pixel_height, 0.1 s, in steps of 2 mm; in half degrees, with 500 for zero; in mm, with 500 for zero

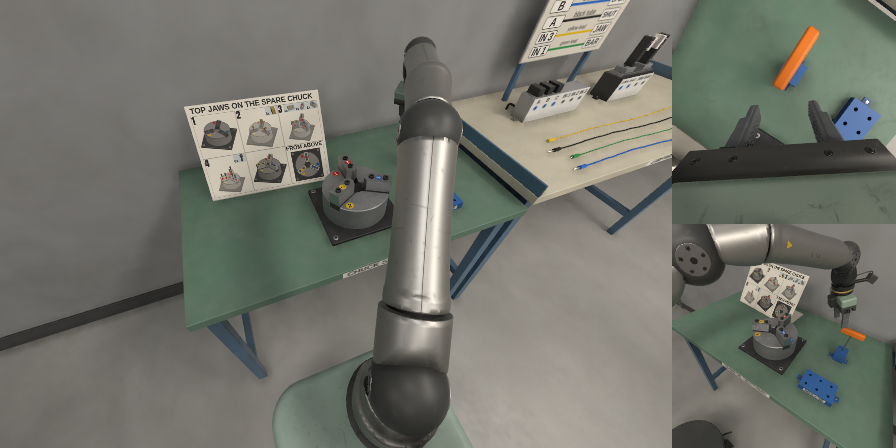R 244 466 816, 18 94 29, 86 0 -51, 58. Camera 1487, 0 77 64, 100 0 0

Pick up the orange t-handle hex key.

R419116508518526486500
